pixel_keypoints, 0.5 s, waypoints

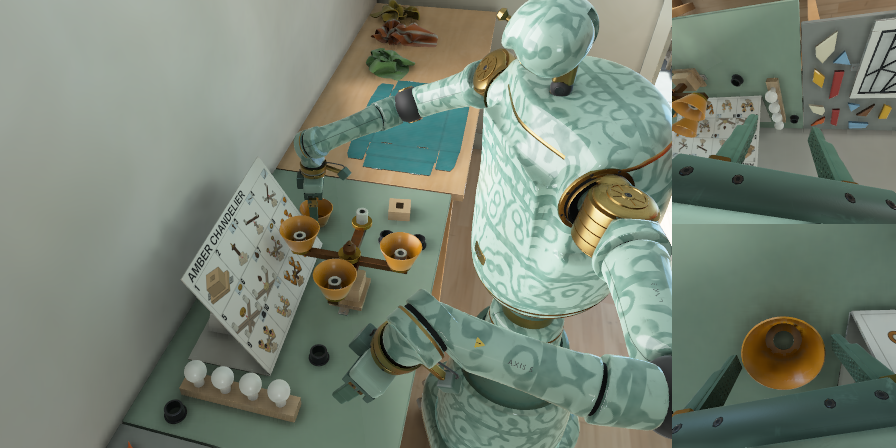R -54 -43 1575, 3 75 66, -5 66 -75, 110. L 29 224 844, -37 49 79, -57 55 -61, 62. Base. Camera 1047, -3 -76 -66

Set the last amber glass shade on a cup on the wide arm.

R477422500481458493478493507 L554688500 B500500500
